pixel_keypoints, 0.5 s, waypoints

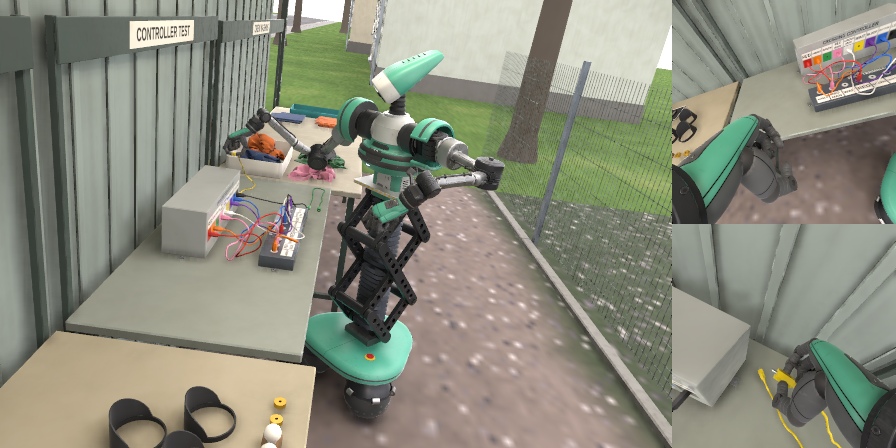R -442 -291 2326, -13 99 10, -99 -13 -2, 2, tips 19 35 105, 19 59 107, 6 46 62, -10 44 55, -22 42 50. L 127 23 1649, -18 77 61, 97 4 22, 12, tips 17 -28 106, 17 -66 108, 7 -44 74, -9 -40 66, -21 -39 60. Base. Camera 1646, 13 -92 -36

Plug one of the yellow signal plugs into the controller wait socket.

R401357498399399498397398498t501509496i502491495m500500500r500500500l500500500 L549465498545512498535511498t500500500i501500500m500500500r500500500l500500500 B542585450
